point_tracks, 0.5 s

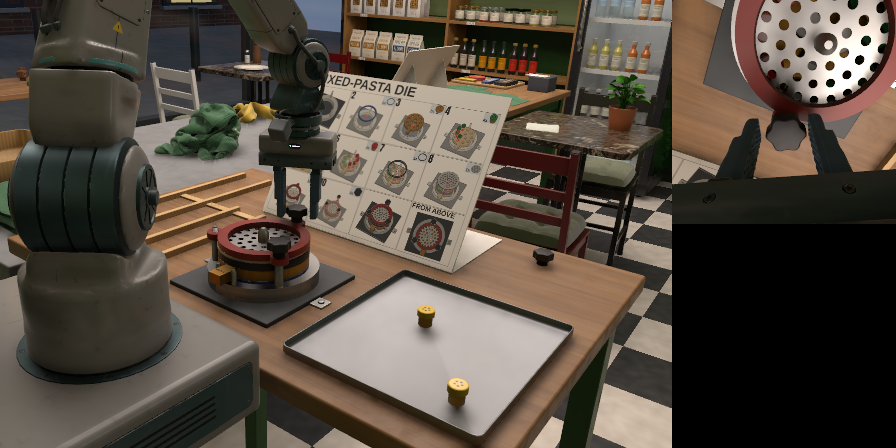R -60 -23 988, -3 93 36, -99 -9 14, 41. Base. Camera 437, 3 -93 -36
0: (297.4, 132.4, 0.944)
1: (315.8, 209.8, 0.984)
2: (277.8, 206.5, 0.992)
base: (0.000, 0.000, 0.000)

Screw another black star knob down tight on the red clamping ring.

0: (297.7, 132.9, 0.944)
1: (309.3, 203.6, 1.011)
2: (283.9, 213.6, 0.966)
